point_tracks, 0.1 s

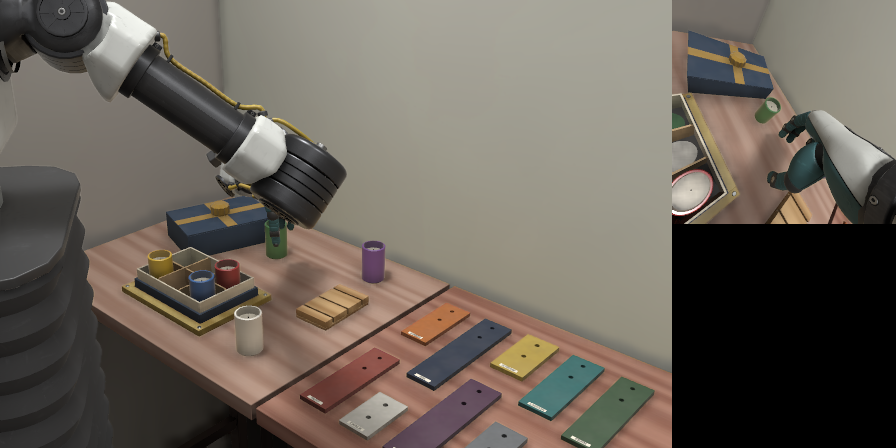R -102 12 1512, 0 91 42, 20 -41 89, 56, tips 15 11 125, 24 82 126, 6 82 125, -10 40 66, -21 39 60. Base. Camera 758, 0 -91 -42
0: (278.3, 168.9, 1.462)
1: (274.6, 238.1, 1.478)
2: (285.4, 221.2, 1.545)
3: (0.015, 0.011, 0.125)
4: (0.024, 0.082, 0.126)
5: (0.006, 0.082, 0.125)
6: (-0.010, 0.040, 0.066)
7: (-0.021, 0.039, 0.060)
base: (0.000, 0.000, 0.000)

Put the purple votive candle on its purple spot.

0: (299.0, 168.2, 1.466)
1: (291.6, 236.8, 1.484)
2: (308.2, 220.8, 1.548)
6: (-0.010, 0.040, 0.065)
